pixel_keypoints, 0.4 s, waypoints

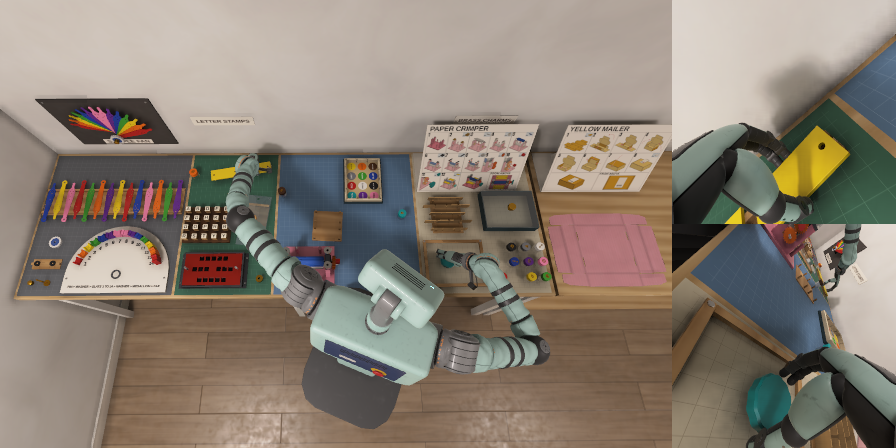R 436 139 1438, 11 17 98, -87 -47 18, 68, tips 13 -1 105, 20 79 105, 5 80 105. L -341 -242 1597, -1 36 93, 18 92 -36, 43, tips 13 -11 104, 20 -67 105, 5 -67 105. Base. Camera 1420, 0 -37 -93

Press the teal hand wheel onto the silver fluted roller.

R617549501619559502602545500t500505500i500492500m500492500 L415393500421422502420408498t501479496i499511499m500511497 B500500500
